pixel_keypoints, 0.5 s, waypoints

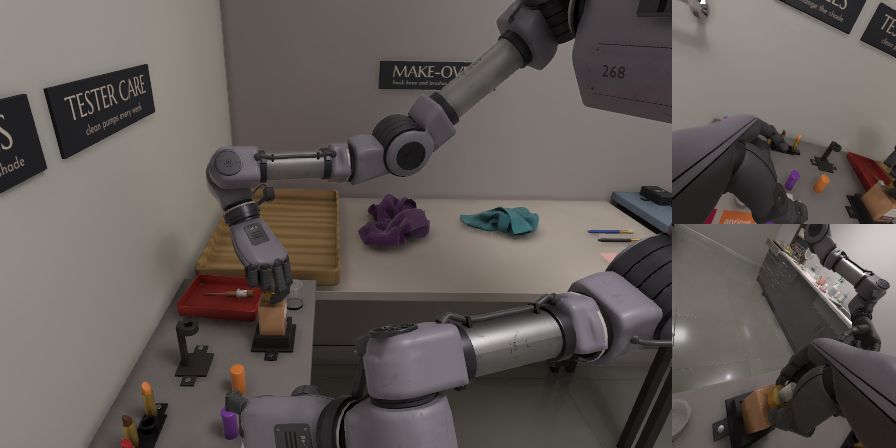R -119 123 805, -2 90 43, 67 33 -67, 26, tips 15 25 125, 22 66 126, 5 66 126, -11 40 66, -27 38 59. L -81 217 538, -23 18 96, 96 -10 25, 46, tips 15 -4 124, 24 -88 126, 5 -43 74, -11 -40 66, -27 -38 59. Base. Camera 574, 2 -90 -43

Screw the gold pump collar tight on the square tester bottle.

R432512500437592497434605503t502516496i499492498m500494497r500500497l500500497 L444797500462749501405766499t500500500i500500500m500500499r500500500l500500500 B500500500
